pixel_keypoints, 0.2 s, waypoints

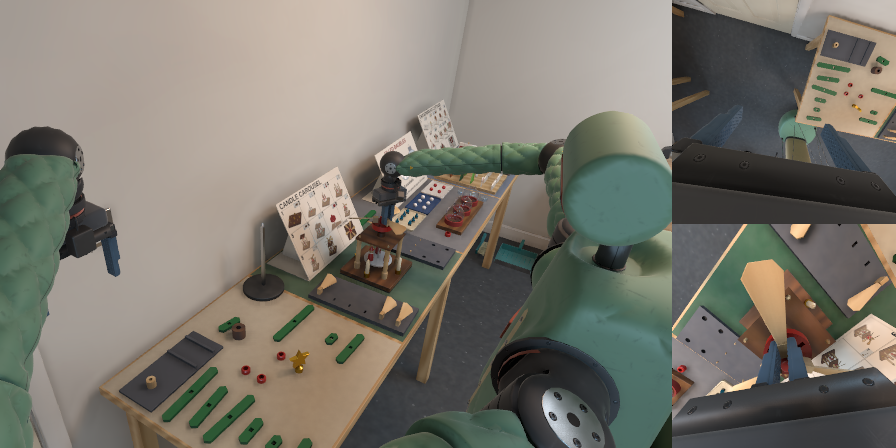R 178 -13 1677, -5 88 46, -88 18 -44, 11. L -393 96 733, -6 86 50, 51 -41 76, 110. Base. Camera 1051, 6 -86 -50

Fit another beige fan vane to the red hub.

R553449502551495500547496503 L227490501 B500500500
